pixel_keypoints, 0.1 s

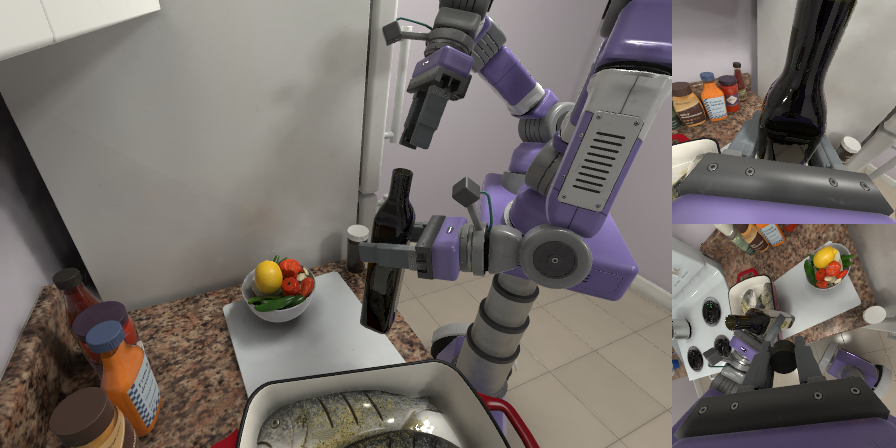R 123 -131 519, -32 94 13, -20 -21 96, 31. L 61 26 505, -87 -4 49, 45 -44 78, 56. Camera 567, 2 -84 -54

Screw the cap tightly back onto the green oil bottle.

R606257500581372530575372472 L620523525547504519530524531
